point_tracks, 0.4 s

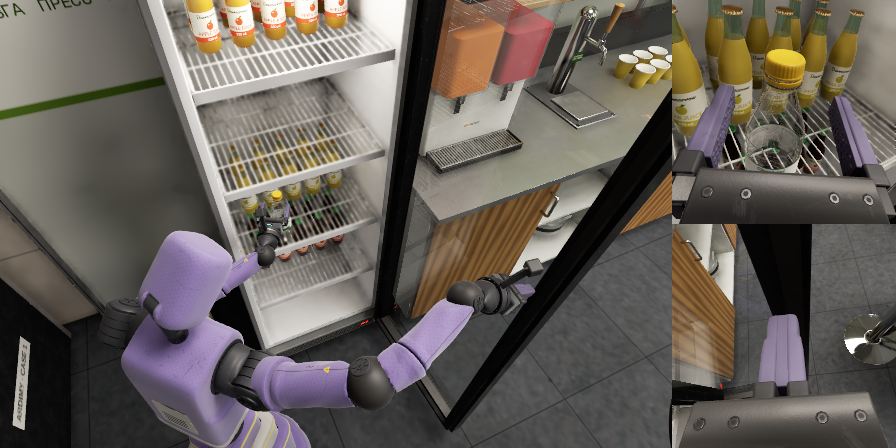R 381 134 820, 85 1 52, 36 71 -60, 0. L -191 -52 1294, 9 -80 59, 100 6 -7, 68. Camera 1148, -1 -65 -76
0: (485.8, 294.8, 0.757)
1: (522.4, 285.7, 0.826)
2: (528.8, 293.8, 0.814)
10: (267.3, 238.0, 1.224)
11: (288.1, 207.5, 1.292)
12: (260.7, 205.8, 1.297)

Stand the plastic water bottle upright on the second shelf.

0: (485.9, 294.6, 0.758)
1: (522.4, 285.5, 0.826)
2: (528.9, 293.8, 0.814)
10: (270.4, 228.3, 1.254)
11: (284.4, 198.9, 1.325)
12: (269.7, 198.0, 1.328)
